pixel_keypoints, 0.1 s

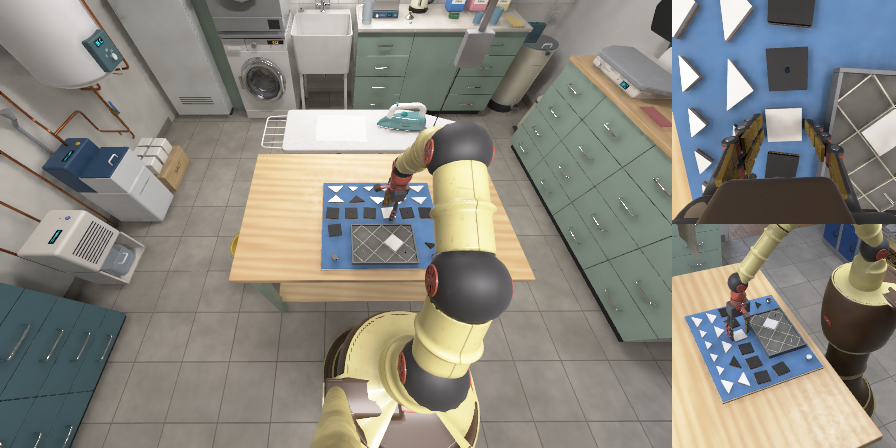R 243 -61 1071, 0 52 86, 10 85 -51, 67. Base. Camera 1806, 0 -51 -86

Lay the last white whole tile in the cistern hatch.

R558454500550469497554489504 B500500500
